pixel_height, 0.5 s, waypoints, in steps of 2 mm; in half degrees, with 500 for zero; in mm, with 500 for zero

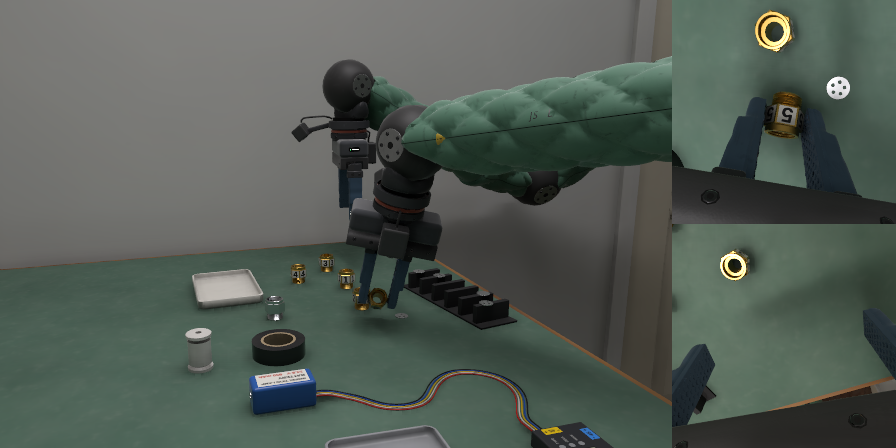R 22 188 1003, 0 100 0, -13 0 99, 110. L 52 253 719, -18 96 19, 98 20 -6, 27. Camera 1113, 0 21 98, 100 1 0

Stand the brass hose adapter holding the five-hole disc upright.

R349206462 L370293431462518507497
